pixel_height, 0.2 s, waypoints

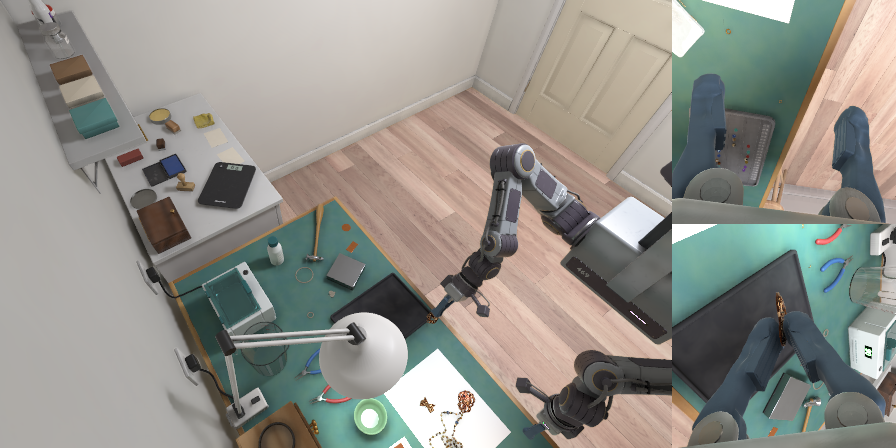R 271 991 435, -59 70 -40, -58 -71 -40, 1. L 461 978 163, 0 100 1, 82 0 57, 72. Base. Camera 1182, 0 81 59, 100 1 0

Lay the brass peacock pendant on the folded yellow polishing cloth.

R437310191500500500499 L541420204 B501492500
